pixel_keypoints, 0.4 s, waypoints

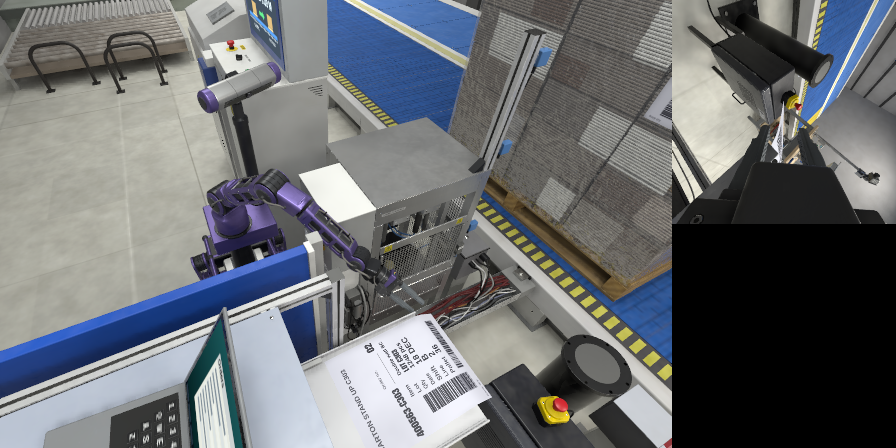R 259 265 1124, 77 63 11, 62 -68 -39, 36. Camera 2004, 0 -69 -73

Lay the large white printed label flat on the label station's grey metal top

R549589508572629507583613510
